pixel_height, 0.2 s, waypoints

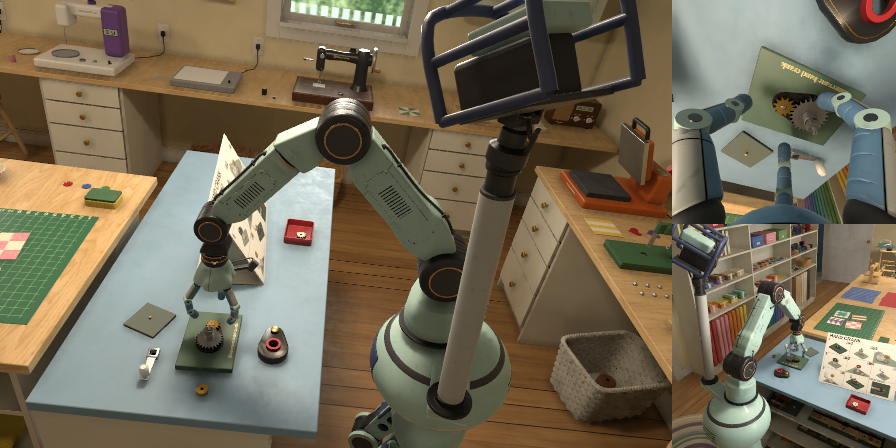R -182 874 906, 0 100 0, -11 0 -99, 81, tips 0 -48 146, 44 25 147, -40 24 147. Base. Camera 958, 7 55 83, 99 -12 0

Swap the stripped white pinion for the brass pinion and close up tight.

R246314097500557500514t500493500i504502500m493504500 B499500500
